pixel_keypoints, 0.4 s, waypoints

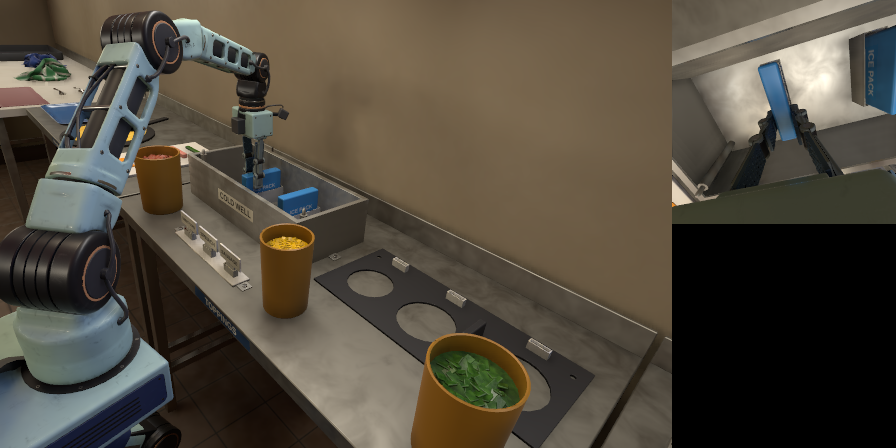R -217 -120 1115, -7 89 46, 67 38 -64, 24. Base. Camera 509, 8 -88 -47

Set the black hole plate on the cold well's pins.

R417364499412426504424436496 B500500500
